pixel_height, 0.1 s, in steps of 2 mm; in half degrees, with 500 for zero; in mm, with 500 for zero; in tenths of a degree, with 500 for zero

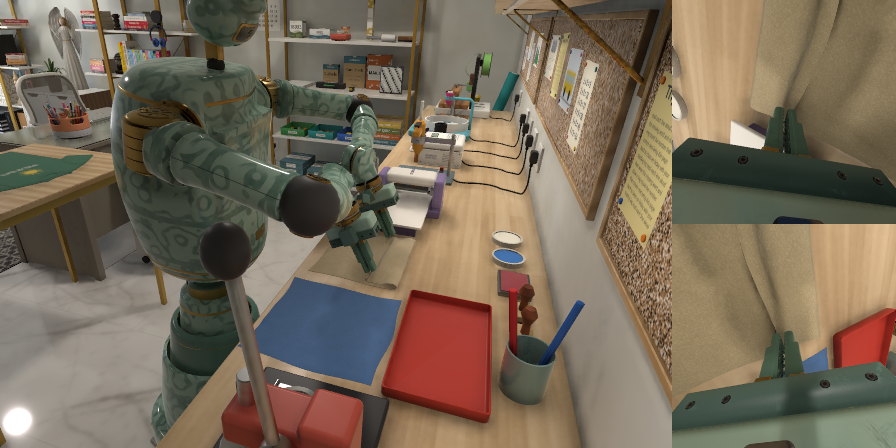R 86 511 840, 42 90 -14, 85 -44 -28, 4. L 153 512 1018, 42 89 -14, -85 45 28, 4. Base. Camera 1393, 1 44 90, 100 -2 0

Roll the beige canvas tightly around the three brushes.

R367264441500500501513 L387230441500500501524 B500500500
